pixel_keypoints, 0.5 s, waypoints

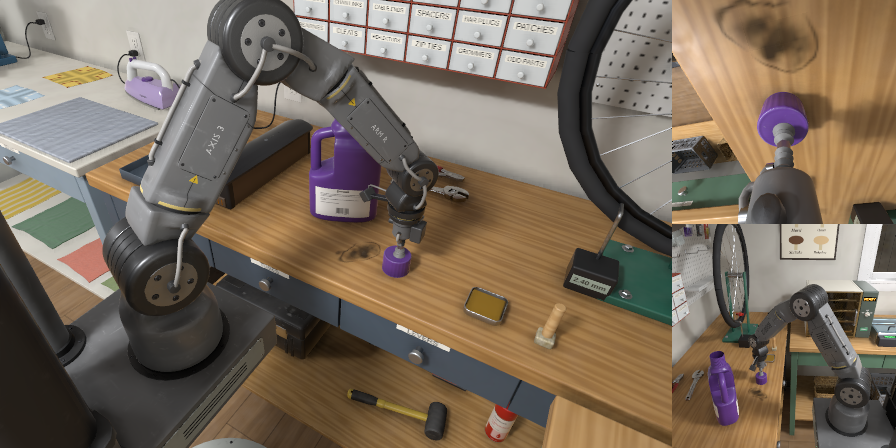R 129 62 868, -2 79 61, 47 -53 71, 0. Base. Camera 610, 2 -80 -60

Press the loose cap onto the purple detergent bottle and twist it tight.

R570441470561521472565513473 B500500500
